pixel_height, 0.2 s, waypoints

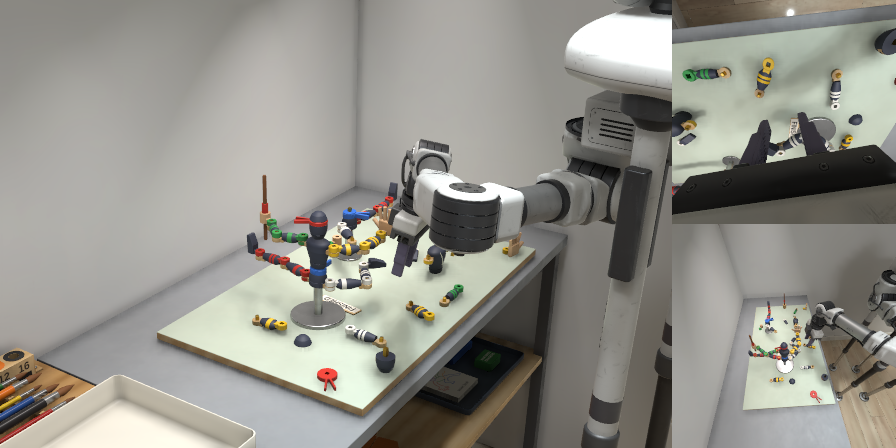R 136 727 1547, -18 98 9, -43 0 -91, 39. Base. Camera 866, 0 38 92, 100 -1 0

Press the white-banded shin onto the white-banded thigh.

R376306083498501495500 B500500500
